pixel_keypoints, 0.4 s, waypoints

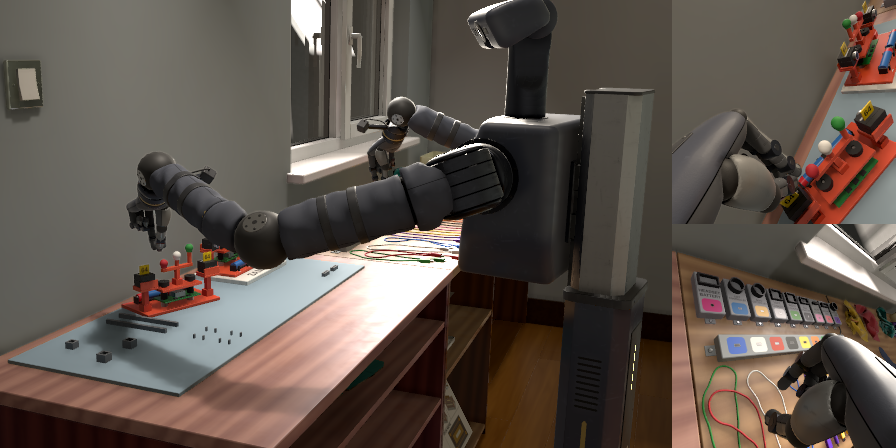R 118 -111 2155, 6 97 25, -42 -21 88, 13, tips 15 27 124, 15 66 126, 7 44 74, -10 40 66, -22 39 60. L -364 40 1665, -3 92 40, 41 38 -83, 0, tips 14 -40 124, 23 -48 125, 6 -49 124, -10 -41 61, -22 -40 55. Base. Camera 551, 2 -98 -21

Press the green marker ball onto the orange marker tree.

R543370501547438503543435499t500500500i500500500m500500500r500500500l500500500 L330441523333524523332518523t501496499i500498500m501501500r500500501l501500501 B500500525
